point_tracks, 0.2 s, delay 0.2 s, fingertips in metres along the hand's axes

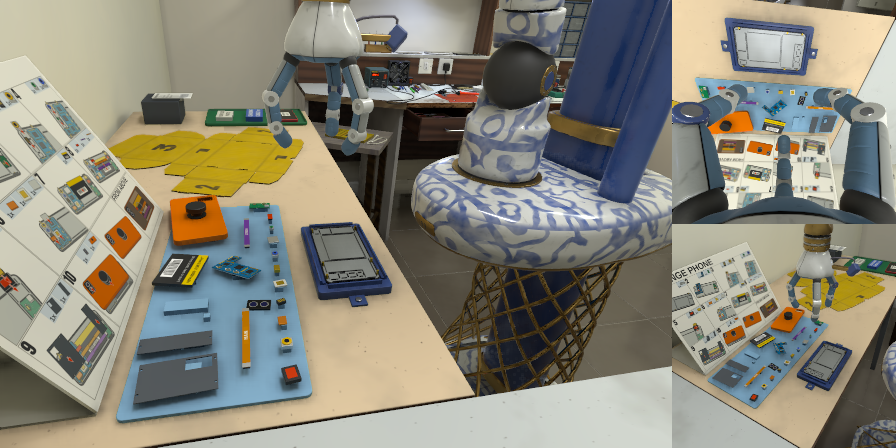R -18 -112 525, -5 90 44, -23 42 -88, 80, tips 0 -54 147, 39 23 146, -39 23 146. Base. Camera 360, 5 -88 -47
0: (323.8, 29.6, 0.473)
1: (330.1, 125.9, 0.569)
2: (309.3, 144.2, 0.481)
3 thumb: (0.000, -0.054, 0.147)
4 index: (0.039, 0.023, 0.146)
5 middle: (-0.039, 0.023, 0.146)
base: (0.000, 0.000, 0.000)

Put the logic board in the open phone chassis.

0: (306.9, 54.1, 0.483)
1: (311.1, 148.7, 0.563)
2: (298.4, 162.0, 0.503)
3 thumb: (0.000, -0.038, 0.139)
4 index: (0.023, 0.013, 0.132)
5 middle: (-0.023, 0.013, 0.132)
